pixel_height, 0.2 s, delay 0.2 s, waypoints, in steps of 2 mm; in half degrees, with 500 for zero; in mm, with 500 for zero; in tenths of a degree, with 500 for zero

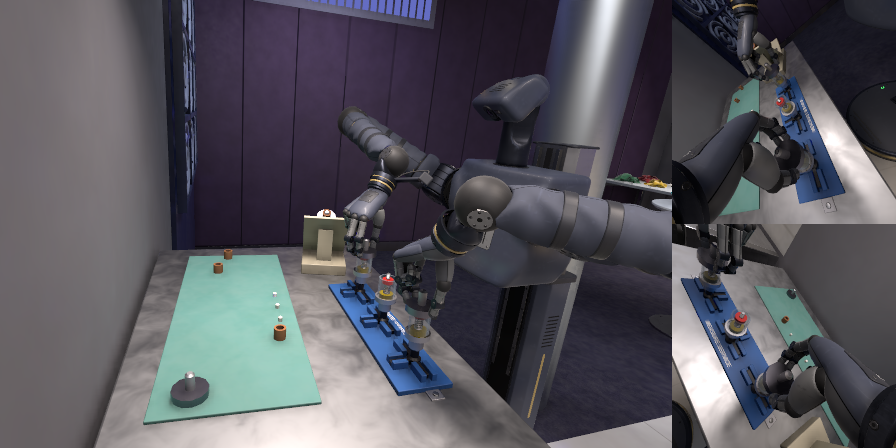R 89 295 856, 1 100 0, -67 0 -75, 44, tips 14 15 124, 24 76 125, 6 74 125, -10 42 56, -22 42 51. L 167 294 599, -1 100 0, 43 0 -90, 44, tips 15 -17 124, 24 -75 125, 6 -76 125, -10 -43 56, -22 -42 51. Base. Camera 1281, 2 27 96, 100 -8 0

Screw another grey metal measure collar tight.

R364247493501565500486t504536489i497480495m499482493r501499500l500500500 L421301493500568499486t503464490i498518496m500517495r500500500l500500500 B499500500
